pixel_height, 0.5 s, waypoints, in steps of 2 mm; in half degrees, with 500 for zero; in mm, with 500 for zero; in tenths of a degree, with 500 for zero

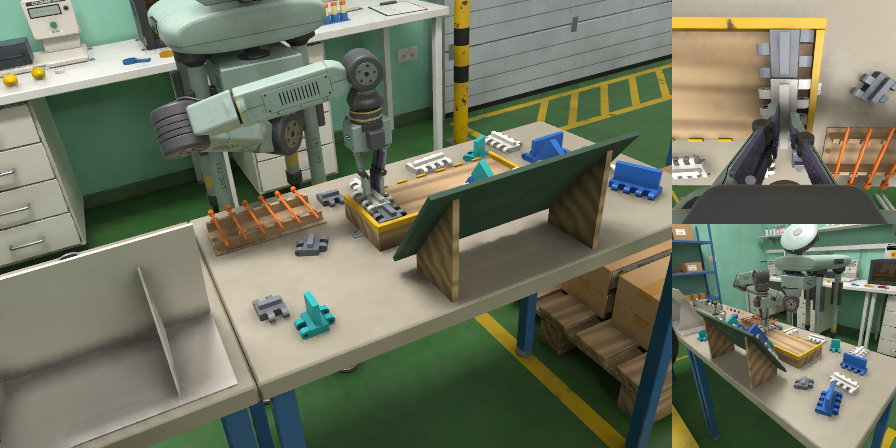R 20 534 1047, 1 100 0, -92 0 -40, 11. Base. Camera 1462, -5 51 86, 99 10 0

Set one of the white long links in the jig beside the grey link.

R371189460500500501489 B500500500
